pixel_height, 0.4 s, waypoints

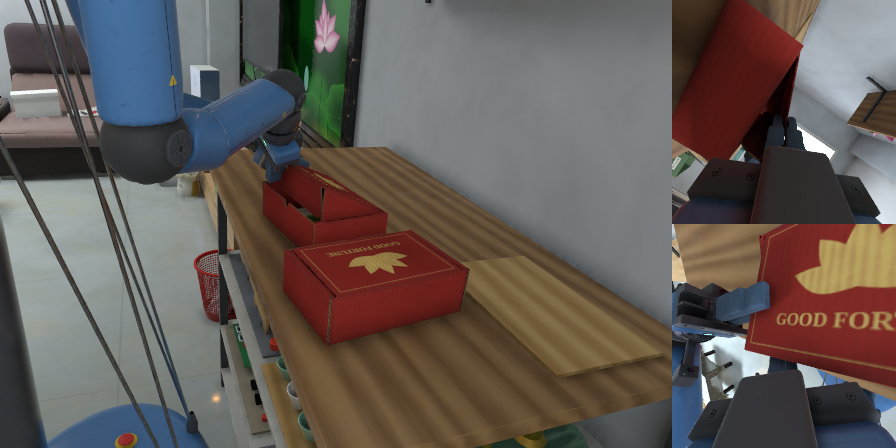R -103 327 991, -11 83 55, 51 52 -68, 0. L -53 320 1040, 65 16 -75, 39 -91 15, 7. Base. Camera 431, 3 39 92, 100 -7 0

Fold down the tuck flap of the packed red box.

R272178096500500499500 L297168105503501495493 B500500500
